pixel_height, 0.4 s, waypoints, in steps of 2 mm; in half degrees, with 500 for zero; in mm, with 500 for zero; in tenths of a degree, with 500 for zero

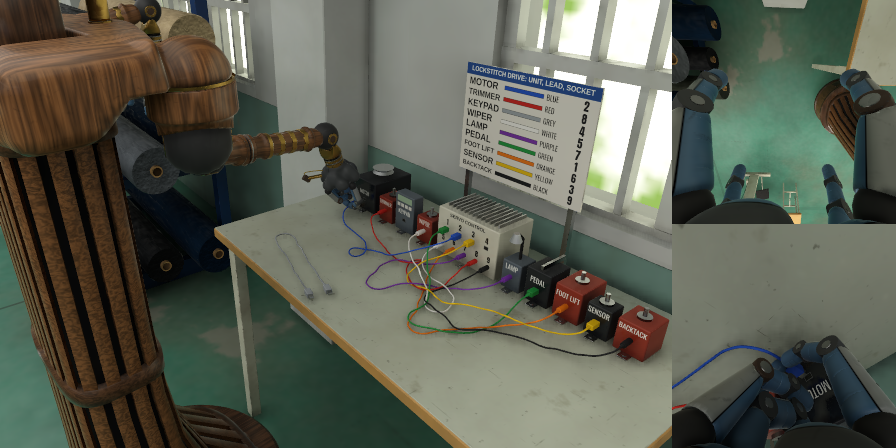R 34 808 1724, 27 94 21, 74 -34 58, 0, tips 0 32 125, 9 -1 163, -1 -29 69, -9 -1 163. L -582 478 1860, 0 100 0, 99 0 -14, 195, tips 0 110 179, 110 0 179, 0 -110 179, -110 0 179. Base. Camera 1640, -1 45 89, 100 2 0

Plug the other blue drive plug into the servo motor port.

R349205415500500500500t500500499i487500490m501503490r513500490 L161100581 B500500500
